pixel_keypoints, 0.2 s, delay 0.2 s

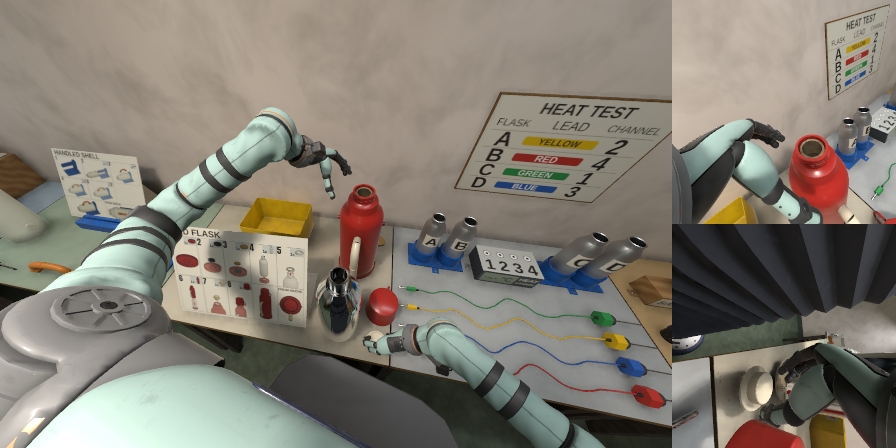R 120 320 624, -12 24 96, -96 21 -17, 43, tips 12 11 104, 18 67 106, 3 65 105. L 12 -102 548, 46 71 53, -37 70 -62, 81, tips 13 15 101, 18 -87 104, 3 -88 105. Base. Head 23 46. Camera 744, -1 -67 -75

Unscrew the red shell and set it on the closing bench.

R585704441581677449551682460t500492500i500508500m501510501 L491361508496449515519421489t500492503i500504500m500504500 B500500500
